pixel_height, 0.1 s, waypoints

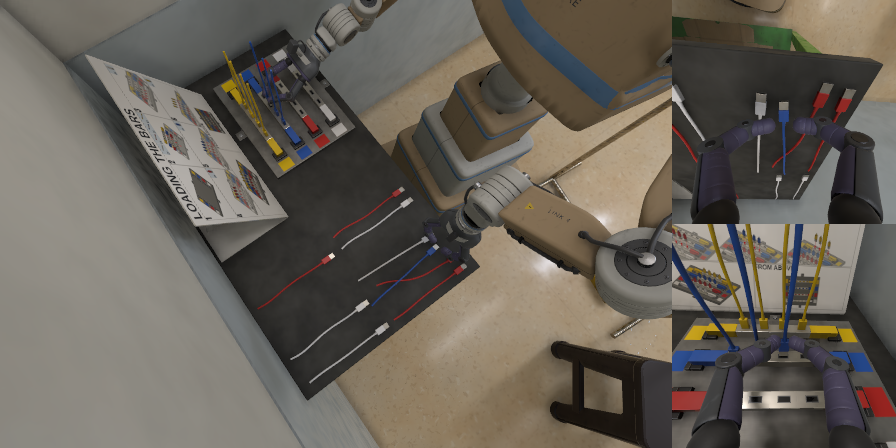R -163 794 533, -75 42 -51, -56 -1 83, 7, tips 0 -11 145, 0 12 146. L 241 834 158, -17 97 -15, 68 0 -73, 18, tips 0 17 130, 0 -17 131. Base. Camera 860, 0 97 25, 100 0 0

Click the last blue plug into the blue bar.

R269096060500502501493t500525486i500465477 L433248009499504501501t500500500i500500500 B500500499
